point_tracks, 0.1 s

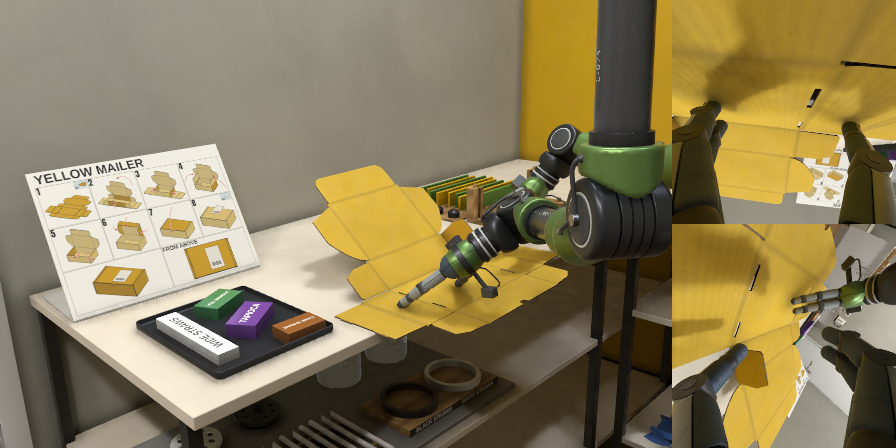R 345 5 1422, -70 63 -34, 1 -46 -89, 82, tips 0 -50 145, 12 49 147, -12 49 147. L 183 125 1285, -40 54 74, -76 26 -60, 126, tips 0 75 145, 12 -75 146, -12 -71 147. Base. Camera 1306, -5 -96 -28
0: (531.7, 190.7, 1.463)
1: (492.6, 236.2, 1.467)
2: (503.4, 214.2, 1.377)
3: (0.000, -0.050, 0.145)
4: (0.012, 0.049, 0.147)
5: (-0.012, 0.049, 0.147)
10: (464.8, 257.0, 1.196)
11: (404.2, 300.8, 1.242)
12: (455.4, 276.3, 1.329)
13: (0.000, 0.075, 0.145)
14: (0.012, -0.075, 0.146)
15: (-0.012, -0.071, 0.147)
base: (0.000, 0.000, 0.000)

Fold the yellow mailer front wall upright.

0: (552.5, 193.7, 1.412)
1: (511.9, 241.3, 1.428)
2: (508.3, 211.9, 1.352)
3: (0.000, -0.049, 0.145)
10: (460.2, 245.7, 1.196)
11: (402.7, 293.3, 1.240)
12: (453.2, 268.9, 1.326)
13: (0.000, 0.070, 0.147)
14: (0.012, -0.070, 0.148)
15: (-0.012, -0.067, 0.148)
